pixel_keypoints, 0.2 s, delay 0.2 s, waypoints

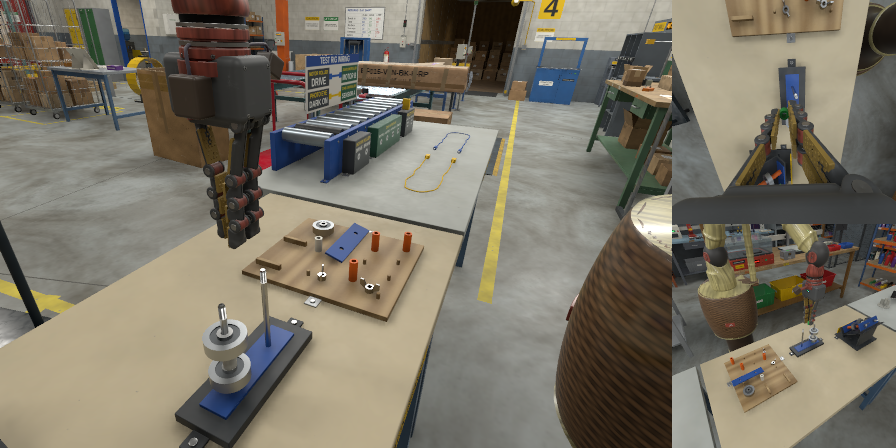R -118 -1 423, -3 89 46, 90 23 -37, 14. Base. Camera 396, 3 -89 -45

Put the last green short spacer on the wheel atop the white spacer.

R364395355369560371390570373 B500500500
